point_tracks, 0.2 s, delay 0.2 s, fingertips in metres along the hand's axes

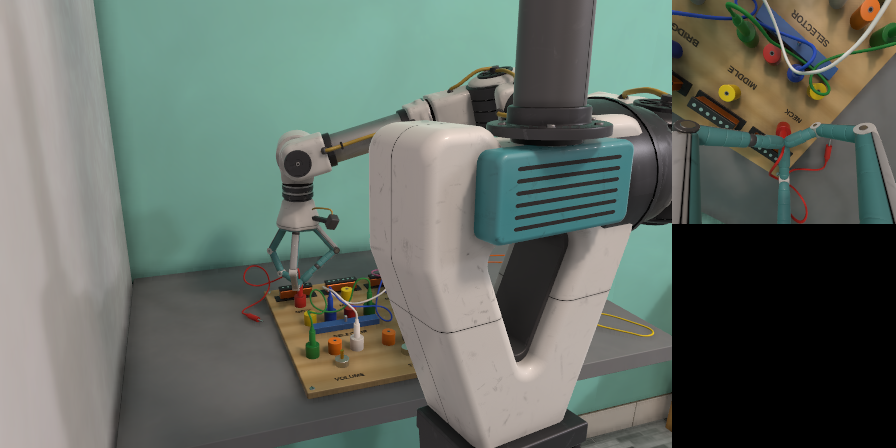R -73 143 1094, 0 95 31, -91 13 -40, 1, tips 0 -6 163, 5 4 165, -7 5 165. Base. Camera 516, -1 -95 -31
0: (297.8, 237.7, 1.056)
1: (303.9, 292.4, 1.098)
2: (294.0, 294.3, 1.090)
3 thumb: (0.000, -0.006, 0.163)
4 index: (0.005, 0.004, 0.165)
5 middle: (-0.007, 0.005, 0.165)
base: (0.000, 0.000, 0.000)

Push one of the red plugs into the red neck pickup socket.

0: (299.1, 239.9, 1.060)
1: (309.5, 293.7, 1.104)
2: (292.0, 297.2, 1.089)
3 thumb: (0.000, 0.006, 0.154)
4 index: (-0.015, -0.008, 0.151)
5 middle: (0.014, -0.008, 0.151)
